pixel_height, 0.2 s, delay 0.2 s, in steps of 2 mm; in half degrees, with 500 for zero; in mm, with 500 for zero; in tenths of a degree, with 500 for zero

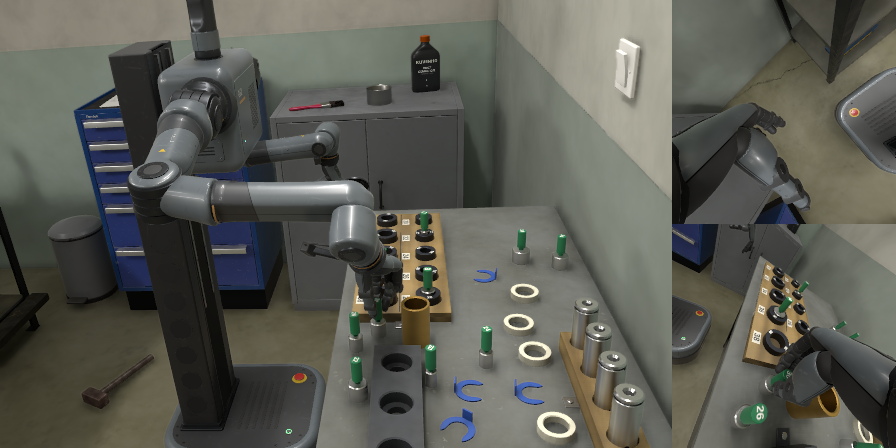R 27 630 988, 0 100 -1, 47 1 88, 11, tips 17 31 124, 25 59 125, 6 58 124, -13 40 66. L -108 767 1816, -61 78 14, -78 -62 1, 96, tips 17 13 122, 29 -106 123, 6 -107 125, -18 -107 121. Base. Camera 1543, -3 42 91, 100 8 0

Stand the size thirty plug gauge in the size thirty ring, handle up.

R375300461500500500489t503526490i499486495m500487494r500500495 B500500500
